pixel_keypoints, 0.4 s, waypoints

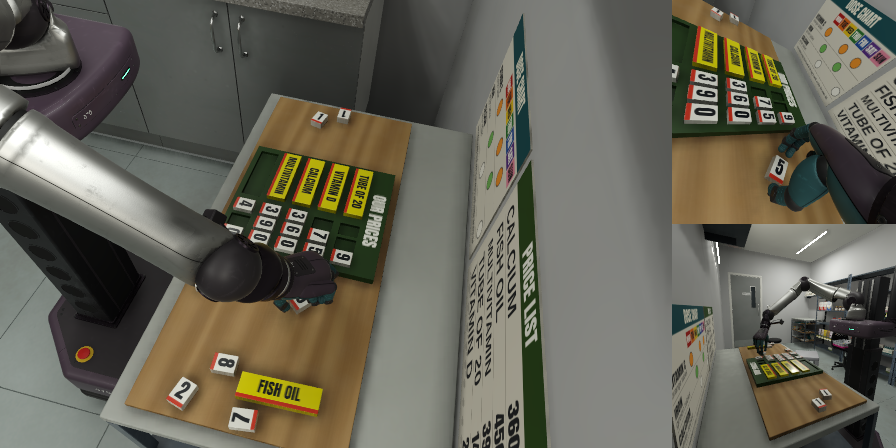R -56 115 721, -7 61 79, 80 -44 41, 47, tips 15 16 124, 24 77 125, 6 78 125, -10 40 66, -22 39 60. Base. Camera 682, 7 -61 -79

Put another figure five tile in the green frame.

R466547506455617514475599498t501513499i500491500m500490500r500501499l500500499 B500500500
